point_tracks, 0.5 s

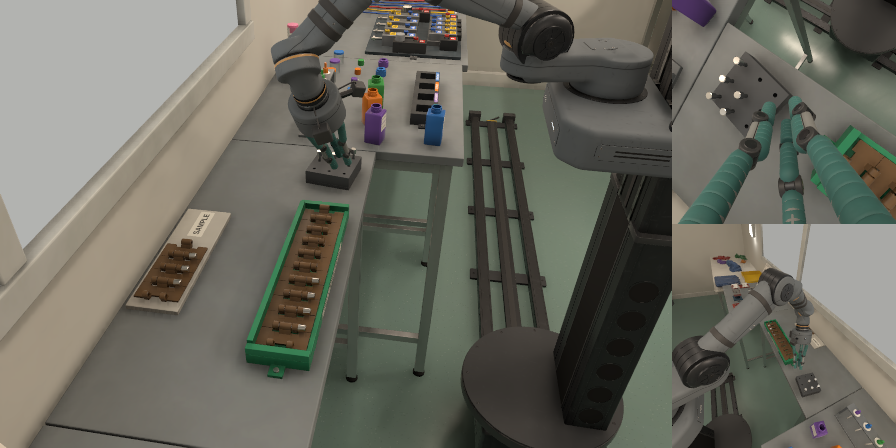R 8 -141 1253, 26 48 84, 90 19 -39, 20. Base. Camera 721, 0 -81 -59
0: (323.2, 122.8, 1.152)
1: (330.3, 156.1, 1.260)
2: (347.0, 158.9, 1.245)
base: (0.000, 0.000, 0.000)

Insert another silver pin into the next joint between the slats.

0: (331.2, 91.2, 1.245)
1: (326.9, 138.1, 1.328)
2: (339.8, 143.5, 1.306)
